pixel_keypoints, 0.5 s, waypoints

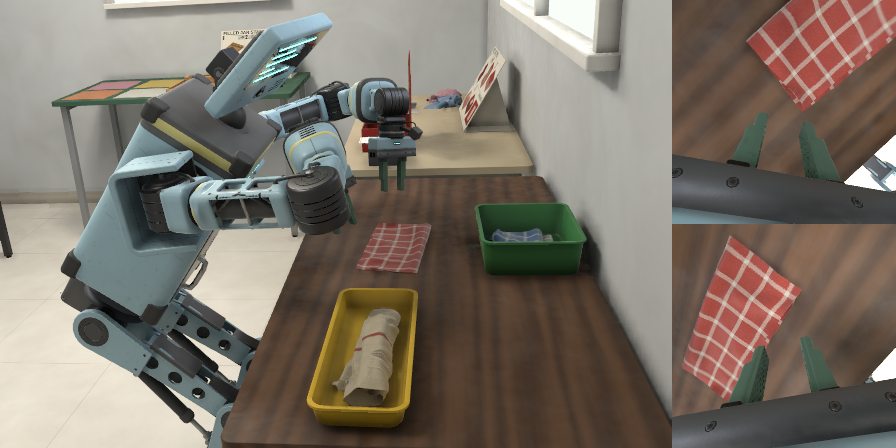R 18 -1 1571, 37 88 31, -79 47 -39, 36. L 141 -95 1779, 2 99 16, -91 9 -41, 36. Base. Camera 645, -6 -93 -35

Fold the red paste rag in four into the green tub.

R487414515513480518495496512 L555366498544438509567437491 B500500500
